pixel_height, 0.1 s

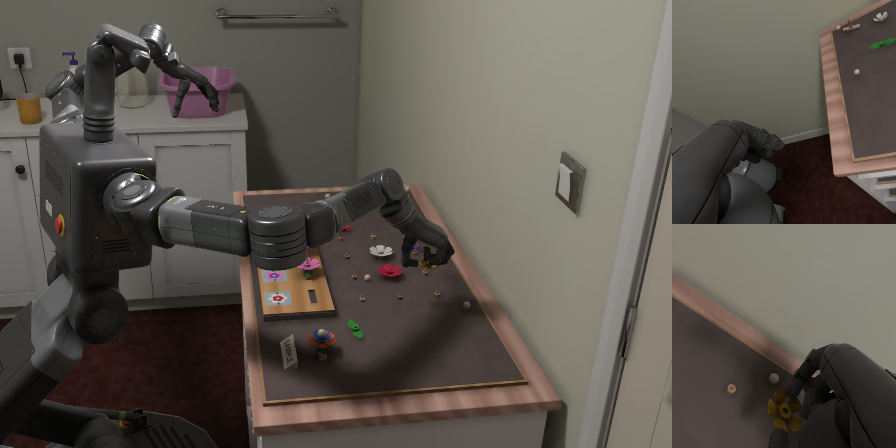R 207 787 1432, 2 100 0, 100 -2 10, 18, tips 17 24 106, 17 71 108, 6 44 69, -10 41 61, -22 40 55. L -368 629 2009, 0 100 0, -84 0 -54, 96, tips 15 12 123, 21 -106 124, 4 -106 125, -13 -107 122, -28 -104 102. Base. Camera 893, 1 43 90, 100 -2 0

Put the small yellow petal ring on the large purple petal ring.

R401260105501492500498t500501500i500499499m500500501r500500500l500500500 L195109264500500500500 B500500500
